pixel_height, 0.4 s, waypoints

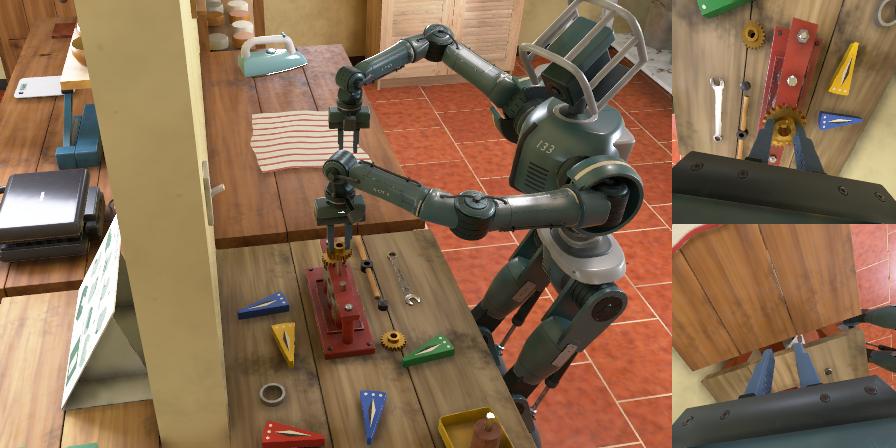R 43 1049 1831, -1 100 0, 100 1 5, 28. L 17 1058 1398, 0 100 -1, -98 0 -18, 27. Base. Camera 1269, 0 58 81, 100 -1 0

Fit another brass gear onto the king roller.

R347147220 L337244208500500501473 B500500500
